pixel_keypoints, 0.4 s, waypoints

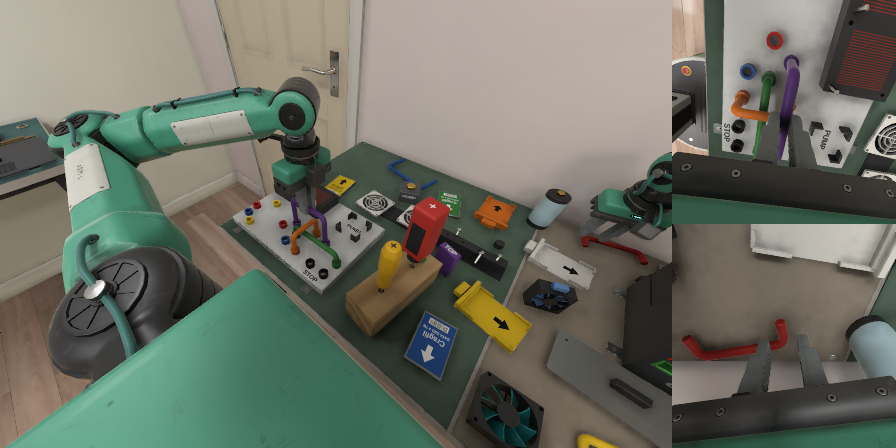R 612 22 584, 12 52 85, -88 -34 33, 28. L -63 -40 542, 0 70 71, 66 -53 53, 10. Base. Camera 474, 0 -70 -71

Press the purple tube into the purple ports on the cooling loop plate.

R804468497770518498745507498 L466398500474468495468475505 B500500500
